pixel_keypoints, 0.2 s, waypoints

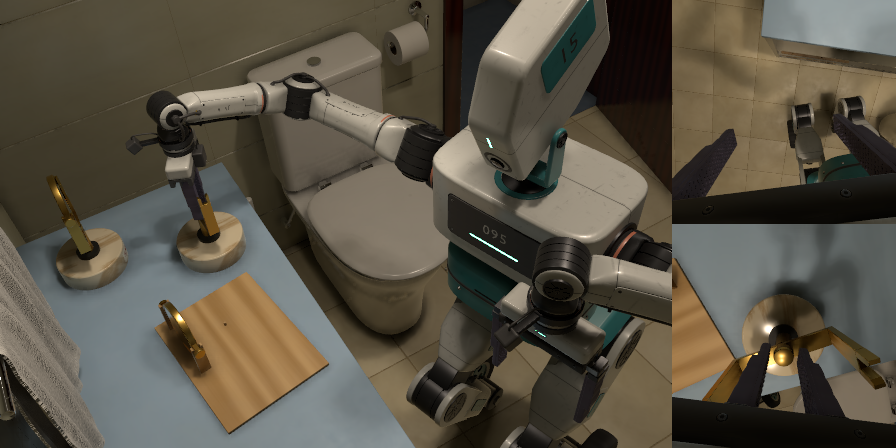R -296 -37 1523, 10 69 71, -5 -71 70, 36. L 297 232 1024, 10 69 72, -70 -46 55, 128. Base. Camera 1928, -11 -69 -72

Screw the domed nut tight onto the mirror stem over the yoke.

R349411500363477508364468492 L710665500 B500500500
